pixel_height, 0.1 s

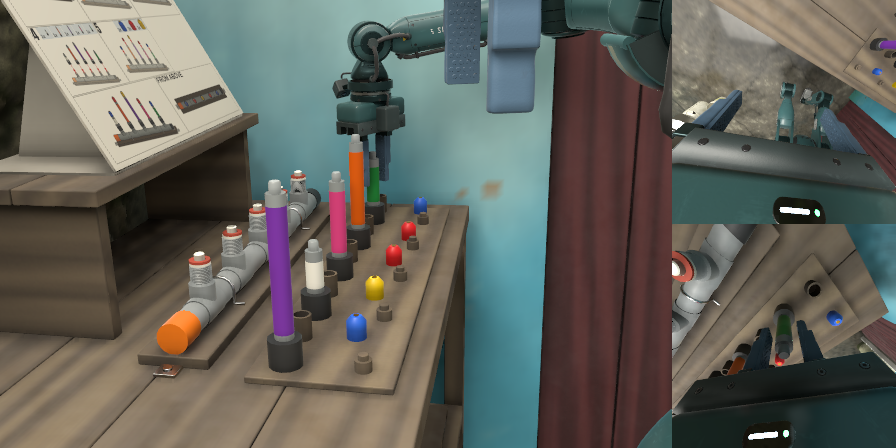R 48 279 1167, 0 100 0, 70 0 71, 35. L 77 43 407, 0 100 0, -2 0 100, 110. Base. Camera 365, -1 29 96, 100 4 0

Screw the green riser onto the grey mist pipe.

R372175085500500500465 B500500500
